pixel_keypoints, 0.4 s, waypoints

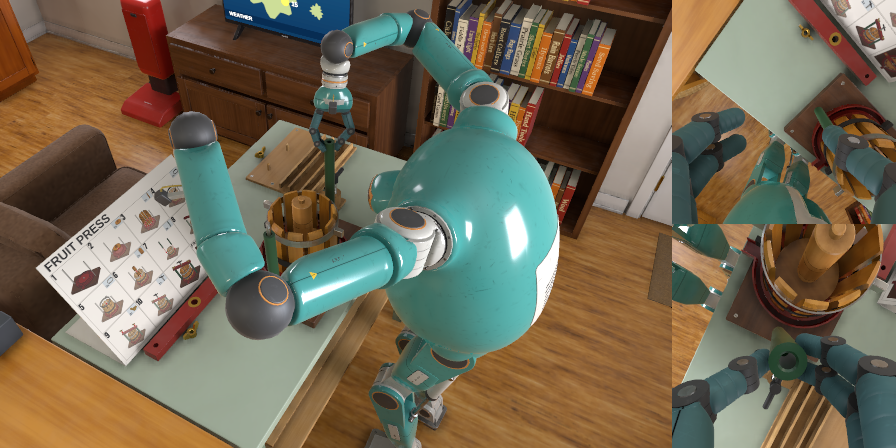R -14 -195 1369, -7 87 50, -100 -4 -7, 14, tips 0 -16 144, 12 16 146, -12 13 146. L -226 23 1042, -1 70 72, -20 -71 68, 60, tips 0 39 145, 12 -38 147, -12 -38 147. Base. Camera 1129, 0 -70 -71

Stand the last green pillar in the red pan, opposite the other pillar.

R497341532497409531489408531t500523489i500478490m500478490 L369446500378494502380543498t500499500m500500500 B500500500
